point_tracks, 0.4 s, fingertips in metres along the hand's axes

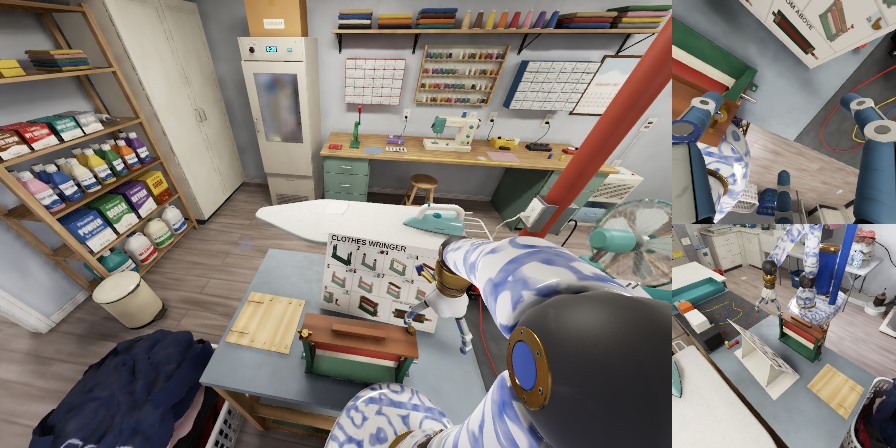R 269 253 582, 13 78 62, 99 -5 -15, 139, tips 0 -80 145, 66 38 146, -66 38 147. Base. Camera 1625, 0 -78 -63
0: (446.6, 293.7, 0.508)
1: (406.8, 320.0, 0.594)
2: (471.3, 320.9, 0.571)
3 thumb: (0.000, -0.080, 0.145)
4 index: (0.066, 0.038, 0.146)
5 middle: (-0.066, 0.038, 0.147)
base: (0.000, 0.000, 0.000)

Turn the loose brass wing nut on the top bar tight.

0: (443.2, 290.5, 0.504)
1: (408.7, 317.6, 0.589)
2: (464.1, 318.1, 0.568)
3 thumb: (0.000, -0.075, 0.147)
4 index: (0.051, 0.030, 0.146)
5 middle: (-0.053, 0.030, 0.147)
base: (0.000, 0.000, -0.002)
